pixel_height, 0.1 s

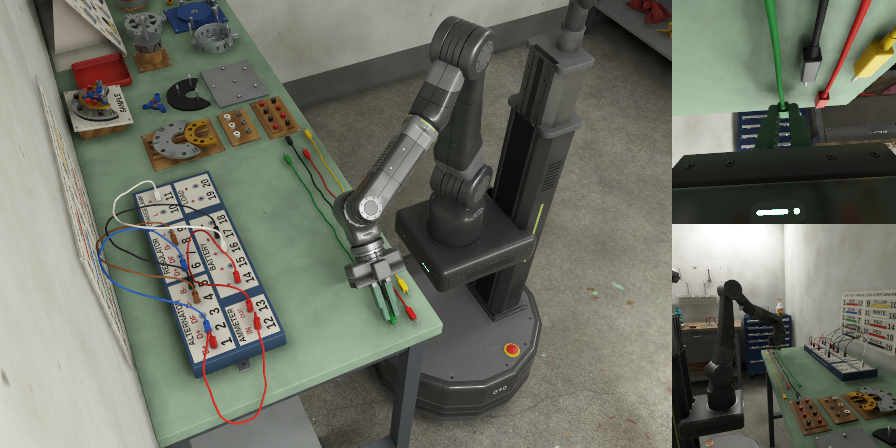R 95 1120 776, 31 71 -63, 90 0 44, 11. Base. Camera 1146, -1 74 67, 100 1 0

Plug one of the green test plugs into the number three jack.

R380298073502496506489 B500500500
